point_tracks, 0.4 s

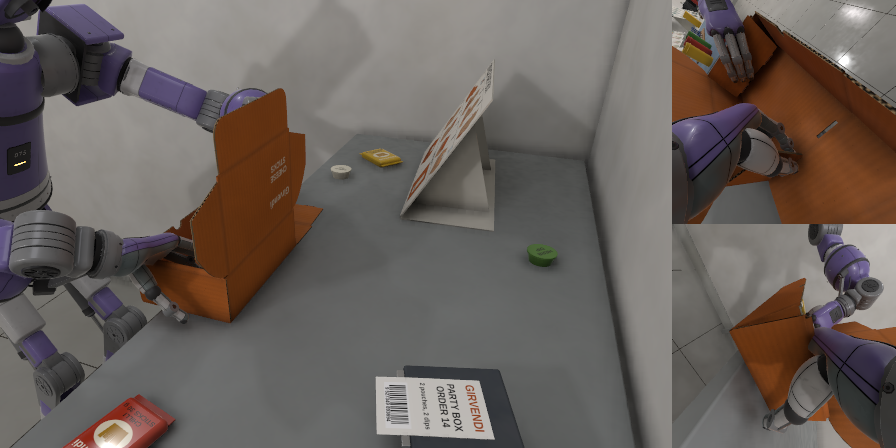R -217 107 759, 65 69 31, 24 -57 78, 70, tips 15 4 125, 21 89 125, 4 89 125, -12 90 122. L -127 18 957, 28 78 57, 31 -63 71, 0, tips 20 -38 126, 26 -51 121, 1 -45 78, -12 -121 117. Base. Camera 1336, 0 -88 -47
0: (131.9, 239.7, 0.722)
1: (178.8, 314.4, 0.723)
2: (206.0, 273.8, 0.794)
3: (0.015, 0.004, 0.125)
4: (0.021, 0.089, 0.125)
5: (0.004, 0.089, 0.125)
6: (-0.012, 0.090, 0.122)
10: (245.4, 181.2, 0.889)
11: (271.3, 229.1, 0.964)
12: (267.1, 235.8, 0.950)
13: (0.020, -0.038, 0.126)
14: (0.026, -0.051, 0.121)
15: (0.001, -0.045, 0.078)
16: (-0.012, -0.121, 0.117)
base: (0.000, 0.000, 0.000)

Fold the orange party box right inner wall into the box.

0: (134.9, 250.9, 0.731)
1: (185.6, 319.1, 0.738)
2: (206.5, 286.9, 0.794)
3: (0.015, 0.015, 0.125)
4: (0.021, 0.088, 0.125)
5: (0.004, 0.073, 0.126)
6: (-0.012, 0.074, 0.122)
10: (246.3, 184.5, 0.890)
11: (272.3, 230.8, 0.967)
12: (268.2, 237.8, 0.954)
13: (0.023, -0.052, 0.122)
14: (0.020, -0.039, 0.115)
16: (-0.012, -0.118, 0.119)
